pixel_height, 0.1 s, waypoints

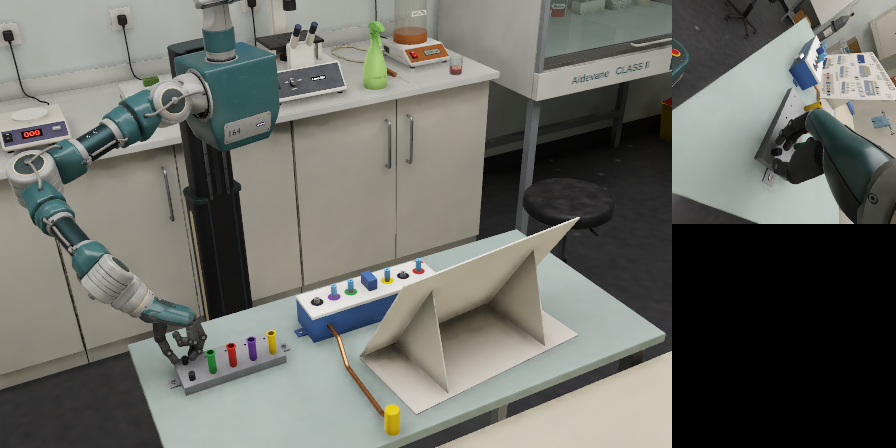R -339 925 1128, 12 96 -25, 91 0 42, 20, tips 15 29 124, 24 64 125, 7 63 126, -10 40 66, -21 39 59. Base. Camera 968, -2 49 87, 100 4 0

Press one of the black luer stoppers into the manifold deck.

R182356037501500500488t500505500i500493500m500492500r500500498l500500500 B500500500
